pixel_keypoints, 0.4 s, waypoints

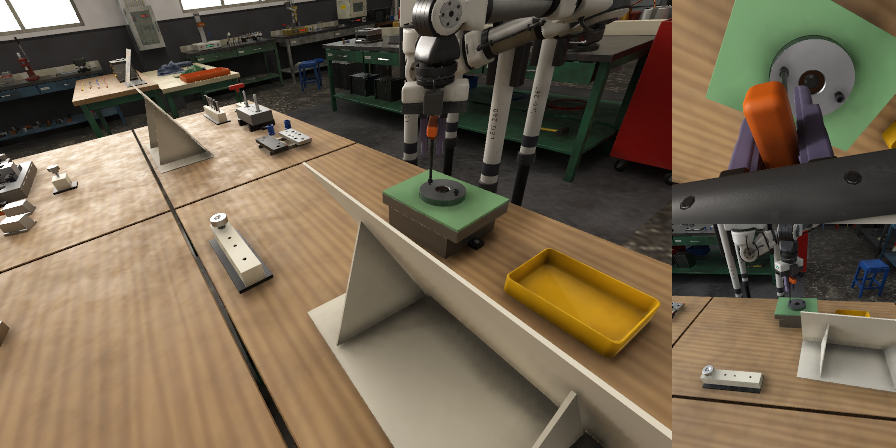R 189 -150 639, 12 82 56, 95 7 -31, 17. Base. Camera 429, -11 -82 -56

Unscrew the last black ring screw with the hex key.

R597290499591388484597383516 B500500500
